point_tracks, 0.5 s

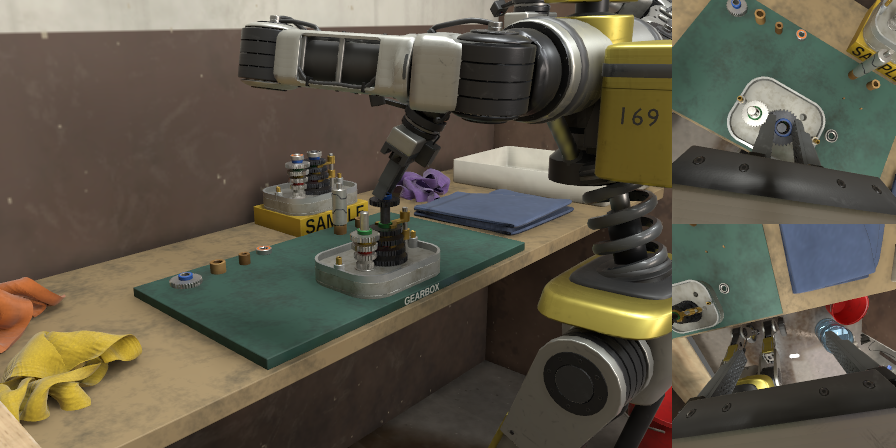R 366 -276 1213, 3 96 28, 72 -22 66, 110. L 83 -60 1087, -42 77 48, 48 -26 84, 24. Base. Camera 1228, -3 -96 -28
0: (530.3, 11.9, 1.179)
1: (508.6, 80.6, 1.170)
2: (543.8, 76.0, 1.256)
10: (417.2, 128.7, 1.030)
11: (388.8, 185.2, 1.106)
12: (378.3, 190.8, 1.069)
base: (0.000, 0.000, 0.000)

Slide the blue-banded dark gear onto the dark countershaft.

10: (417.6, 145.5, 1.038)
11: (386.6, 202.0, 1.104)
12: (381.8, 204.7, 1.087)
